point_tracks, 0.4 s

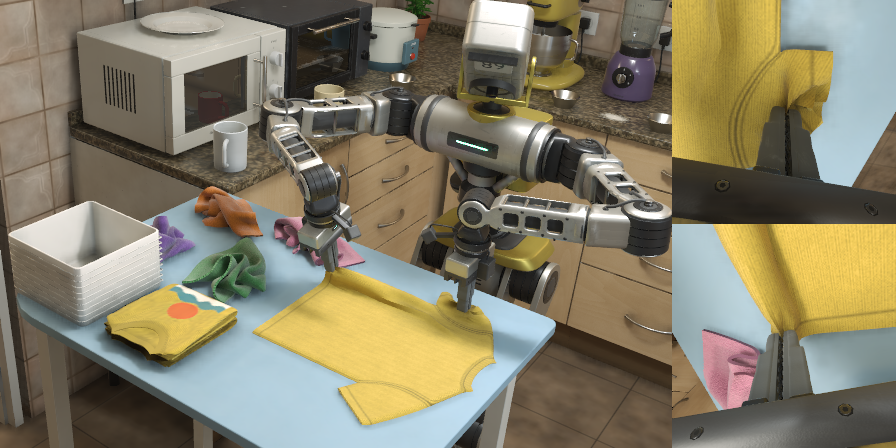R -10 79 1716, 11 75 66, -58 59 -57, 2. L 247 154 1657, -4 88 48, 58 -37 72, 2. Base. Camera 906, 6 -89 -46
0: (322.8, 217.4, 1.637)
1: (333.4, 259.1, 1.722)
2: (326.9, 265.9, 1.710)
10: (470.3, 249.3, 1.599)
11: (465.8, 300.3, 1.665)
12: (460.5, 305.4, 1.649)
base: (0.000, 0.000, 0.000)

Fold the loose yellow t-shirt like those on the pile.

0: (322.6, 216.3, 1.636)
1: (332.7, 258.7, 1.720)
2: (326.9, 264.8, 1.709)
10: (464.7, 238.3, 1.558)
11: (462.8, 288.2, 1.630)
12: (457.7, 293.5, 1.617)
